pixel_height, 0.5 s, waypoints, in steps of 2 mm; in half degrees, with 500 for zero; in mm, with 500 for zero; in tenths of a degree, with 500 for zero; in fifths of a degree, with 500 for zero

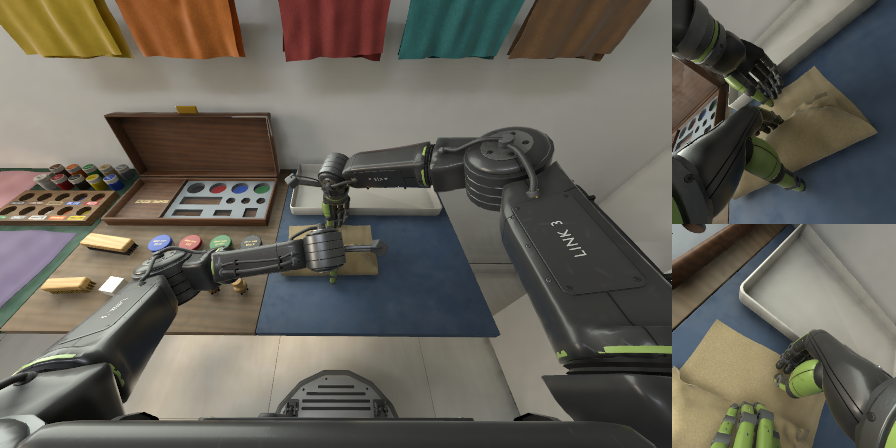R -16 511 438, 0 94 -34, -1 34 94, 6, tips 15 36 124, 21 57 125, 3 57 125, -12 58 122, -28 60 109. L -10 512 317, 0 100 -3, 6 -3 -100, 92, tips 15 7 125, 21 -101 126, 4 -100 125, -13 -101 122, -27 -99 105. Base. Head 0 49. Camera 1329, 0 75 66, 100 0 0

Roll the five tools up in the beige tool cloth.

R330226408500500500501t500499500i500500500m500500500r500500500l500500500 L331261408499500500501t500500500i500500500m500499501r500500500l500499500 B500500500
